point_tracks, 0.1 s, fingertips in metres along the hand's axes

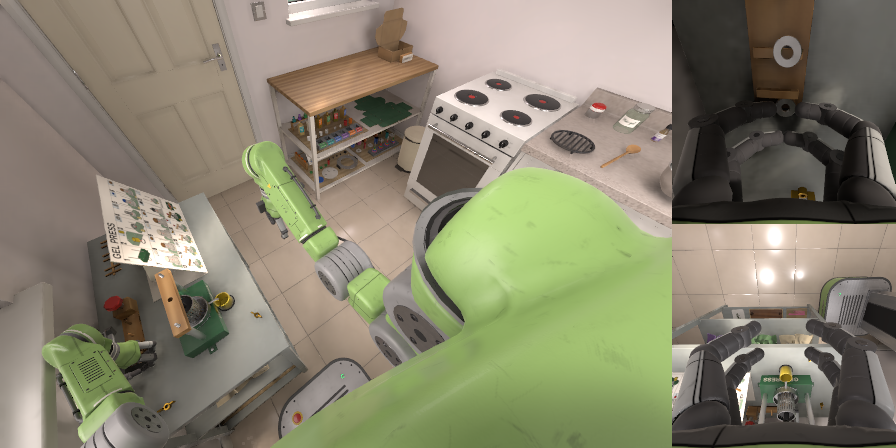R -167 3 754, 0 59 81, 61 64 -47, 49, tips 18 -33 147, 18 33 147, -18 33 147, -18 -33 147. L -590 428 727, -4 62 78, 81 -44 39, 17, tips 18 18 130, 18 -15 130, -18 -7 131, -18 7 131. Base. Camera 847, 0 -59 -81
0: (274.5, 198.4, 0.657)
1: (276.8, 217.2, 0.770)
2: (287.8, 231.3, 0.738)
3 thumb: (0.018, -0.033, 0.147)
4 index: (0.018, 0.033, 0.147)
5 middle: (-0.018, 0.033, 0.147)
6 ring: (-0.018, -0.033, 0.147)
10: (114.2, 356.6, 0.633)
11: (147.9, 359.7, 0.734)
12: (134.2, 367.9, 0.720)
13 thumb: (0.018, 0.018, 0.130)
14 index: (0.018, -0.015, 0.130)
15 middle: (-0.018, -0.007, 0.131)
16 ring: (-0.018, 0.007, 0.131)
base: (0.000, 0.000, 0.000)

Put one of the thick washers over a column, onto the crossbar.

0: (274.5, 198.4, 0.657)
1: (276.7, 217.2, 0.770)
2: (287.8, 231.3, 0.738)
3 thumb: (0.018, -0.033, 0.146)
4 index: (0.018, 0.032, 0.147)
10: (113.6, 356.7, 0.631)
11: (144.6, 361.5, 0.729)
12: (136.7, 366.2, 0.721)
13 thumb: (0.018, 0.013, 0.130)
14 index: (0.018, -0.011, 0.129)
15 middle: (-0.018, -0.005, 0.129)
16 ring: (-0.018, 0.004, 0.129)
